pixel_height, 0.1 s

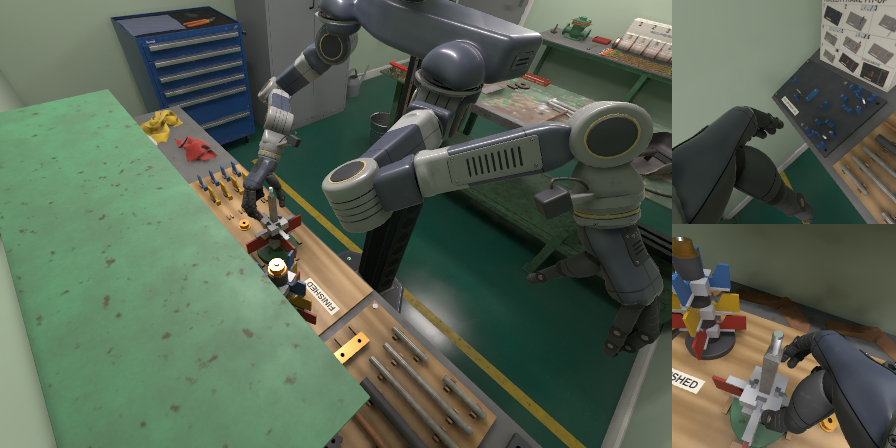R -141 615 608, 28 90 -33, -75 -1 -67, 65, tips 15 6 124, 24 86 126, 6 86 126, -10 41 62, -21 40 56. L 353 368 200, 0 100 0, -52 0 86, 96, tips 15 12 123, 21 -106 124, 4 -106 125, -13 -107 122, -28 -104 102. Base. Camera 791, 5 74 68, 100 -7 0

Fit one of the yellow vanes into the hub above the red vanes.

R268208178500500500499t499501500i500501500m500501500r500501502l500501501 L572309423 B500500500
